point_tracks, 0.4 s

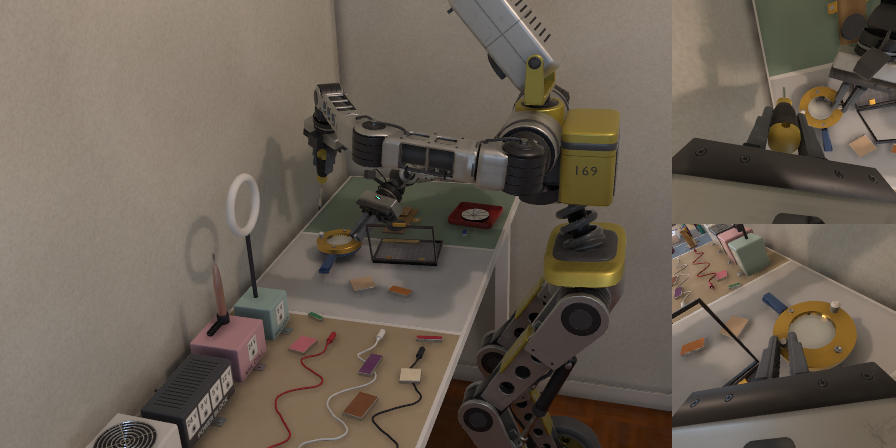R 55 27 2040, -59 75 -31, -68 -26 68, 13. L -32 -150 2017, -8 71 70, 69 54 -47, 32. Base. Camera 949, -8 -90 -42
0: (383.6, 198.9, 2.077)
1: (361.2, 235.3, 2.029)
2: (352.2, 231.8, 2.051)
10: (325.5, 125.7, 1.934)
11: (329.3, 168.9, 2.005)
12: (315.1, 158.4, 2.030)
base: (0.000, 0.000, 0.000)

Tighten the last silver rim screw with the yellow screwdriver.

0: (360.5, 202.3, 2.051)
1: (333.9, 237.7, 2.009)
2: (328.8, 235.4, 2.023)
10: (326.6, 136.9, 1.887)
11: (320.5, 163.9, 1.993)
12: (313.0, 161.2, 1.991)
